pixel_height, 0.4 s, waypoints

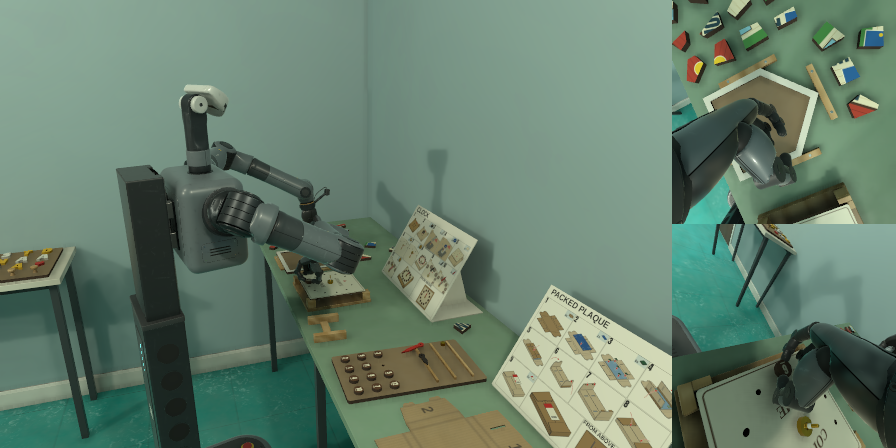R -109 775 1656, -3 100 2, -80 -4 60, 10, tips 17 28 108, 26 64 109, 6 45 63, -14 43 56. L -73 722 1950, 41 71 -58, 27 -70 -66, 14, tips 17 -25 107, 26 -68 109, 6 -44 74, -13 -40 67. Base. Camera 830, -1 32 95, 100 2 0

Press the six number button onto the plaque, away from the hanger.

R309283047500500500490t501509497i499491496m500500500r500500500 L321239107500500500499t501500500i500501500m500500500r500500500 B500500500
